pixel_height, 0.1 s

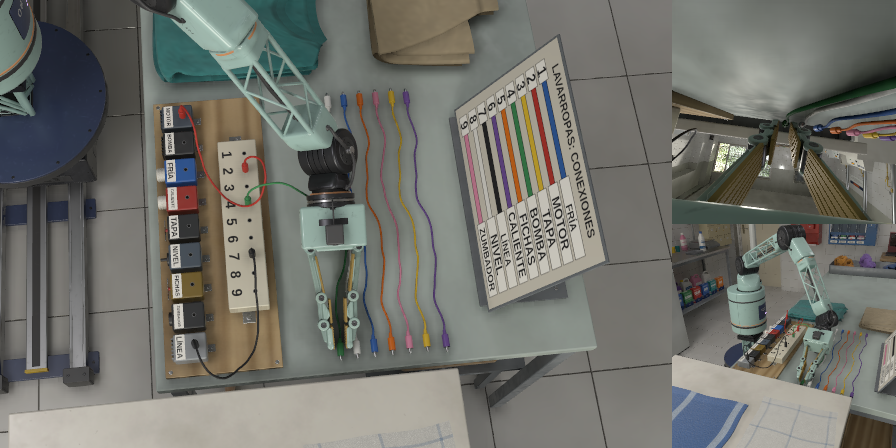R 70 1661 382, 8 34 -94, 100 0 8, 20. Base. Camera 1686, 4 94 34, 100 -4 0

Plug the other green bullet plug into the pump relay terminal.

R339335023500500500500 B500500500
